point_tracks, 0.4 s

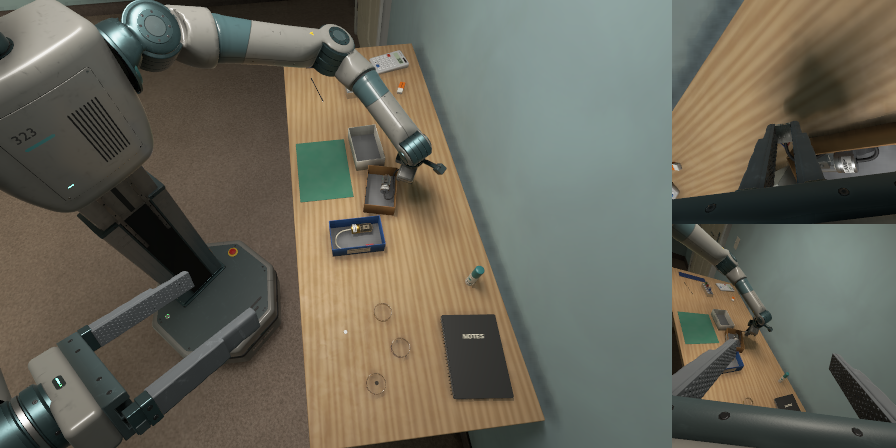R -148 92 428, 63 -46 62, 76 21 -61, 128. L 242 -174 1198, 14 9 99, -36 93 -3, 19. Camera 1864, -1 -49 -87
0: (106.6, 373.8, 0.354)
1: (179.1, 281.4, 0.474)
2: (248.4, 324.3, 0.383)
10: (410.2, 161.4, 1.080)
11: (405.8, 176.2, 1.197)
12: (410.0, 165.2, 1.199)

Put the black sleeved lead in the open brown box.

0: (106.6, 373.9, 0.354)
1: (179.2, 281.4, 0.474)
2: (248.4, 324.3, 0.383)
10: (408.7, 160.1, 1.070)
11: (406.1, 175.4, 1.186)
12: (411.1, 166.1, 1.187)
